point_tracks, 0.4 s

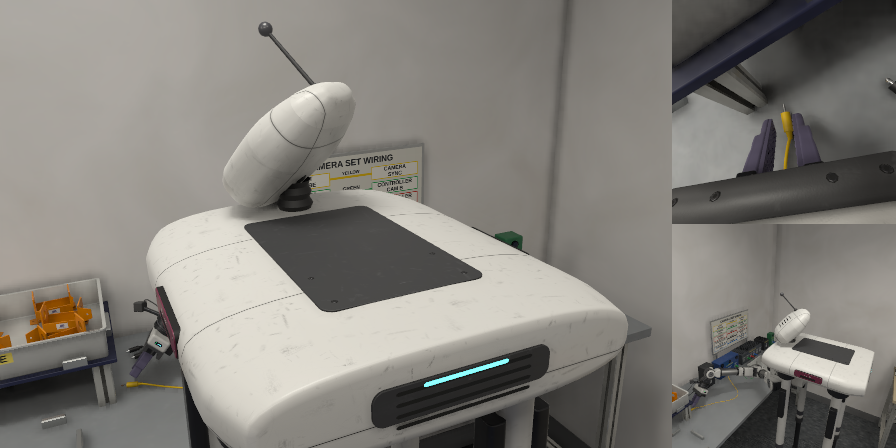R -485 354 1476, -60 80 9, -14 -21 97, 20. Base. Camera 838, -3 -95 -32
0: (164.0, 329.7, 1.466)
1: (134.4, 371.9, 1.457)
2: (137.4, 364.6, 1.496)
base: (0.000, 0.000, 0.000)

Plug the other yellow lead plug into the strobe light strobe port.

0: (166.6, 339.6, 1.483)
1: (133.5, 380.1, 1.463)
2: (136.7, 374.0, 1.503)
